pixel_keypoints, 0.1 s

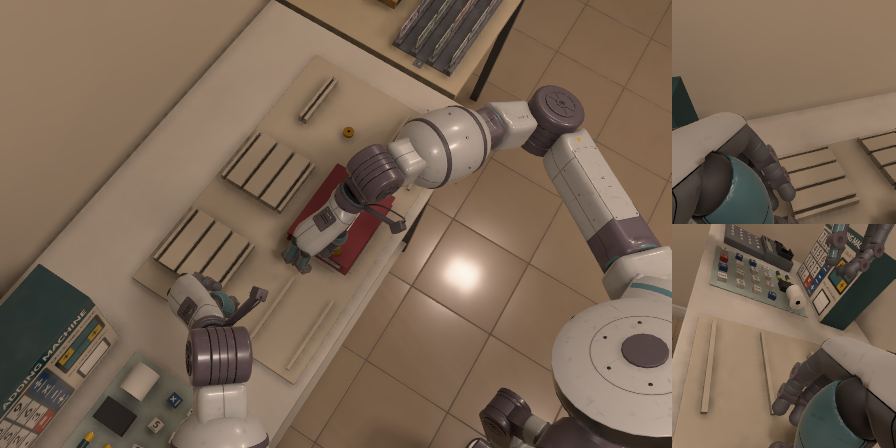R -39 65 1414, -8 41 91, -88 40 -26, 28, tips 22 38 152, 34 86 155, 9 86 154. L -203 127 1222, 23 6 97, 85 47 -23, 17, tips 21 -39 153, 30 -76 155, 6 -76 155. Base. Camera 1386, 9 -41 -91

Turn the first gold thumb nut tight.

R484503504493530505468546503t495490502i500500500m500499500 L355609500392612501377599500t500500500m500500500 B500500500
